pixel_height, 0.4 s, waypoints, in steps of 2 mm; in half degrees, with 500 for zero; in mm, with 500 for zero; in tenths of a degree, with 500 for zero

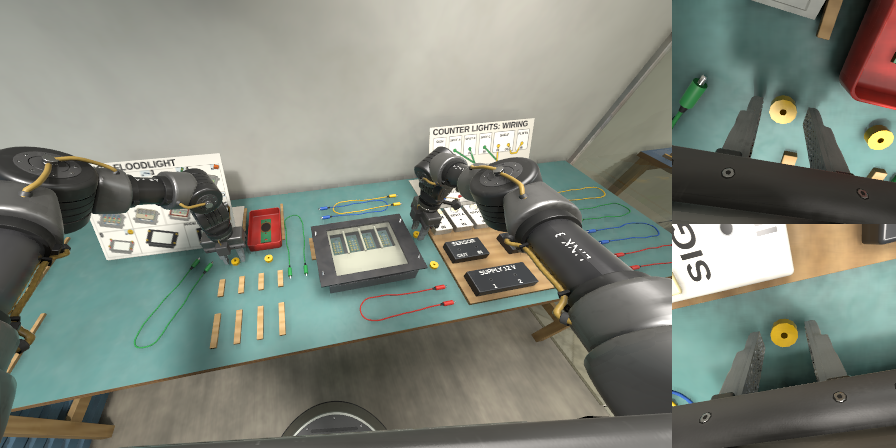R 286 647 555, -1 100 0, 20 0 -98, 40. L -323 648 442, 0 100 -1, 98 0 20, 40. Base. Camera 1533, 0 74 67, 100 0 0

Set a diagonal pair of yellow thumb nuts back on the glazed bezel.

R416232438500500500500 L234260438500500500500 B500500500
